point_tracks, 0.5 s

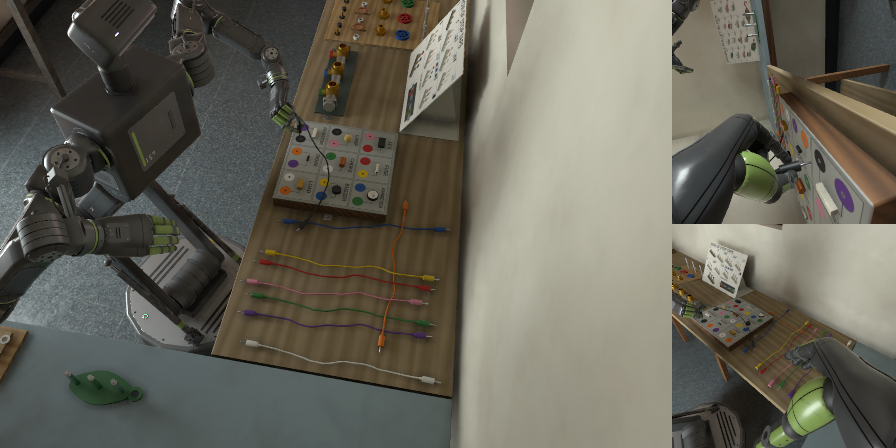R -378 14 1050, -10 11 99, 98 -13 12, 96, tips 15 -12 123, 21 106 124, 4 106 125, -13 107 122, -28 104 102. L -118 -297 1640, 70 68 23, 49 -69 53, 2, tips 16 -35 124, 16 -59 125, 7 -45 62, -11 -43 56, -22 -42 51. Base. Camera 1247, 2 -59 -81
0: (124.0, 223.3, 0.932)
1: (111.0, 234.2, 1.044)
2: (171.9, 226.2, 1.057)
3: (0.015, -0.012, 0.123)
4: (0.021, 0.106, 0.124)
5: (0.004, 0.106, 0.125)
6: (-0.013, 0.107, 0.122)
7: (-0.028, 0.104, 0.102)
10: (268.0, 97.1, 1.613)
11: (298.4, 123.7, 1.646)
12: (294.6, 127.9, 1.634)
13: (0.016, -0.035, 0.124)
14: (0.016, -0.059, 0.125)
15: (0.007, -0.045, 0.062)
16: (-0.011, -0.043, 0.056)
17: (-0.022, -0.042, 0.051)
base: (0.000, 0.000, 0.000)

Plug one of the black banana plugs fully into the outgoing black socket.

0: (124.0, 223.4, 0.932)
1: (111.0, 234.1, 1.044)
2: (171.8, 226.1, 1.057)
10: (268.1, 99.7, 1.626)
11: (298.9, 125.6, 1.653)
12: (295.4, 129.4, 1.642)
13: (0.017, -0.046, 0.121)
14: (0.017, -0.049, 0.122)
17: (-0.022, -0.042, 0.050)
